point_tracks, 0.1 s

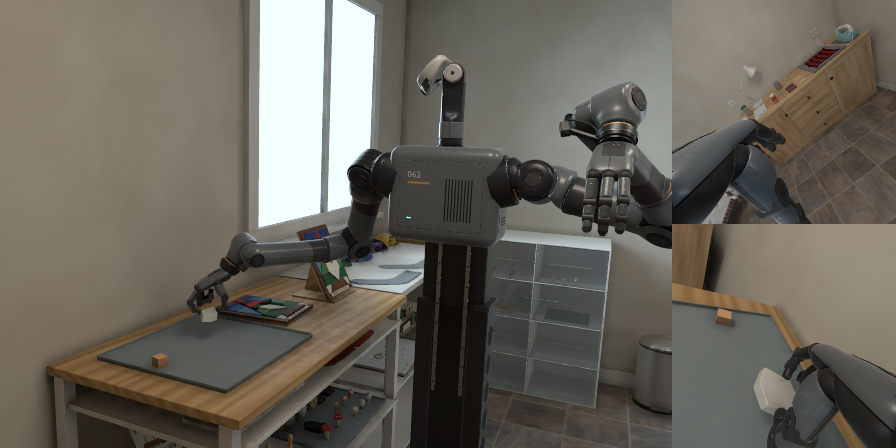R -373 261 1665, -3 99 13, -98 -1 -19, 24, tips 17 19 107, 26 74 109, 6 45 65, -13 41 59. L 436 -6 950, -3 99 15, 44 -12 89, 96, tips 17 13 122, 29 -106 123, 6 -107 125, -18 -107 121. Base. Camera 603, 3 -99 -15
0: (207.7, 271.9, 1.649)
1: (215.2, 311.8, 1.670)
2: (199.9, 312.2, 1.661)
3: (0.017, 0.019, 0.107)
4: (0.026, 0.074, 0.109)
5: (0.006, 0.045, 0.065)
6: (-0.013, 0.041, 0.059)
10: (602.9, 147.1, 0.932)
11: (597.1, 215.6, 1.001)
12: (594.5, 223.9, 0.898)
13: (0.017, 0.013, 0.122)
14: (0.029, -0.106, 0.123)
15: (0.006, -0.107, 0.125)
16: (-0.018, -0.107, 0.121)
base: (0.000, 0.000, 0.000)

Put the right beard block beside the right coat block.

0: (214.0, 269.4, 1.691)
1: (218.5, 308.7, 1.707)
2: (209.3, 308.1, 1.710)
3: (0.017, 0.021, 0.107)
4: (0.026, 0.071, 0.108)
5: (0.006, 0.044, 0.066)
10: (603.1, 147.2, 0.931)
11: (597.2, 215.7, 1.001)
12: (594.6, 224.0, 0.898)
